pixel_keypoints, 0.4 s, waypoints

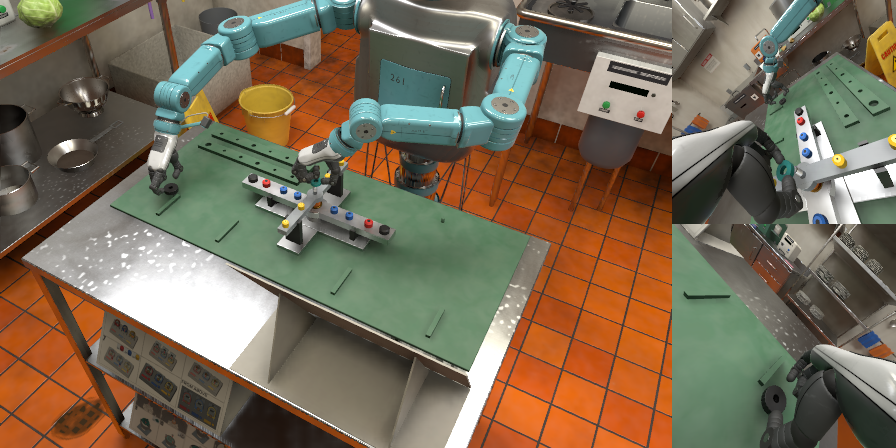R -420 -95 1455, -1 72 70, -37 65 -67, 30, tips 16 16 107, 16 78 108, 6 44 74. L -46 -88 1314, -2 72 70, 99 9 -7, 11, tips 17 -29 106, 17 -64 108, 6 -45 63. Base. Camera 978, 1 -72 -70

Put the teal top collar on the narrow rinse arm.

R324385500340433502327452498t500499500i500500500m501499500 L477377506482441506472440505t499496498i501507497m500500500 B500500500
